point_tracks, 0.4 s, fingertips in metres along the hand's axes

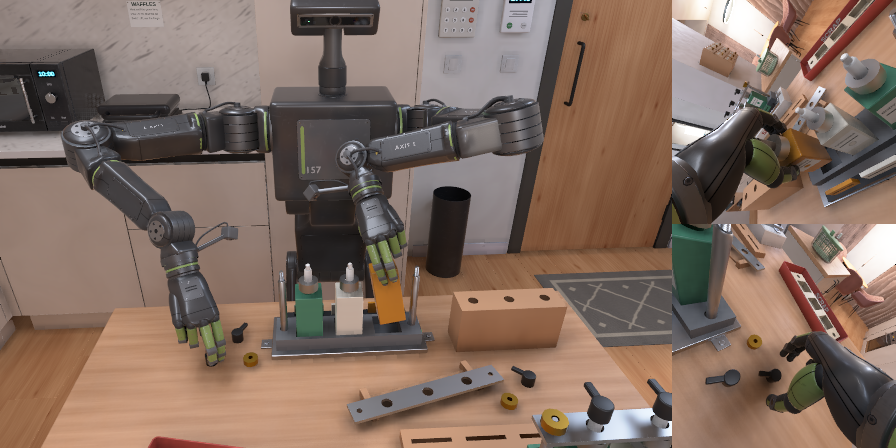R -235 221 903, 0 88 48, 48 42 -77, 64, tips 15 7 125, 24 86 125, 6 86 126, -10 40 66, -21 39 60. L 93 88 915, 33 89 31, -5 -31 95, 44, tips 15 -16 124, 24 -74 125, 6 -75 125, -10 -43 56, -22 -42 51. Base. Camera 664, 0 -88 -47
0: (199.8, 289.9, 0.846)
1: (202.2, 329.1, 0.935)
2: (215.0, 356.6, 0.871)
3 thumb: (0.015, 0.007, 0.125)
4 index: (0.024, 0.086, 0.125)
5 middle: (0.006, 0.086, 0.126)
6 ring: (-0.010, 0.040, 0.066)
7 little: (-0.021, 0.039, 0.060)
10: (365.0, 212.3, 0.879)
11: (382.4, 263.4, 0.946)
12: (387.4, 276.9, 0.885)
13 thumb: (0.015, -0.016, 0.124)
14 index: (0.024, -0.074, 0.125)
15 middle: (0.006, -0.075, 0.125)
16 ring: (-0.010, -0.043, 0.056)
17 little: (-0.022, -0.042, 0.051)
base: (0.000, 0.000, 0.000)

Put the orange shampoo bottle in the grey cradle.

0: (201.0, 289.7, 0.845)
1: (203.3, 328.9, 0.935)
2: (216.2, 356.5, 0.871)
3 thumb: (0.015, 0.008, 0.125)
6 ring: (-0.010, 0.040, 0.065)
10: (365.9, 212.3, 0.879)
11: (383.8, 264.9, 0.938)
12: (387.7, 275.2, 0.892)
13 thumb: (0.016, -0.038, 0.120)
14 index: (0.023, -0.063, 0.123)
15 middle: (0.006, -0.063, 0.122)
16 ring: (-0.011, -0.042, 0.056)
17 little: (-0.022, -0.042, 0.050)
